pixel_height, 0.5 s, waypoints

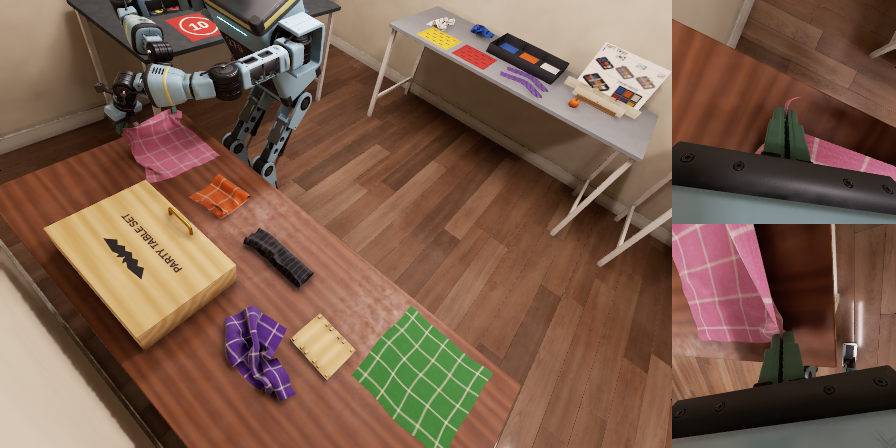R -481 932 1250, 18 92 -36, -75 36 55, 2. L -611 924 1080, -34 94 7, 45 10 89, 2. Base. Camera 1005, 15 76 63, 98 -19 0

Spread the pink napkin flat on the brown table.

R169113038500500500499 L118132046496492494498 B500500500
